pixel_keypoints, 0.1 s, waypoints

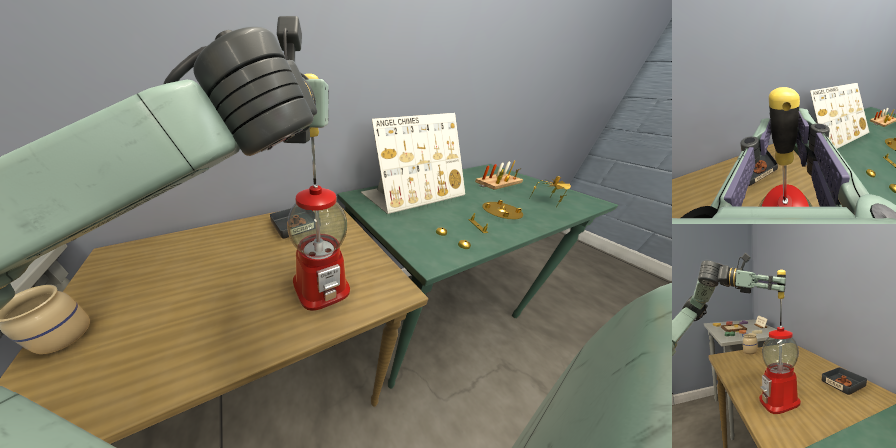R -46 -211 400, 7 -45 89, 100 5 -5, 31. Base. Camera 521, 0 -84 -55

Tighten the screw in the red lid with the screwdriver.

R458320503463323502484324503 B500500500
